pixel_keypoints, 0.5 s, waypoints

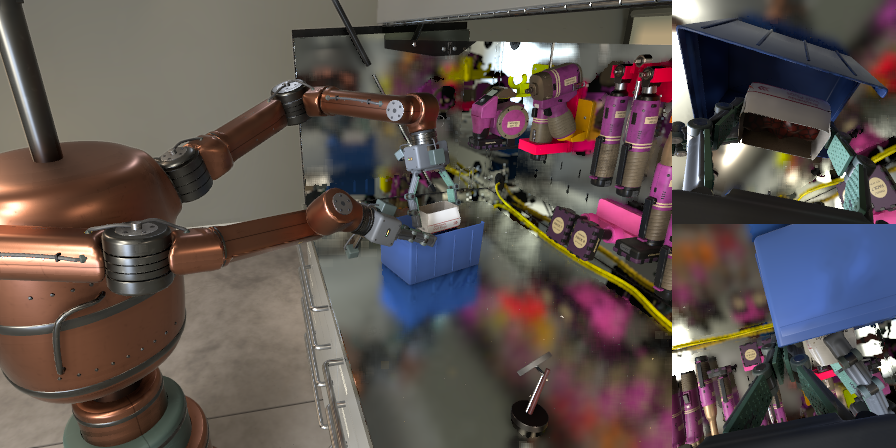R 209 34 1010, 82 22 53, -44 -37 82, 2. L 248 -18 1090, 18 98 13, 90 -22 39, 103. Camera 558, -4 -92 -40

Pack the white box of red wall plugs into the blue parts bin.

R550504500591523503587519497 L589468534613527532577544537
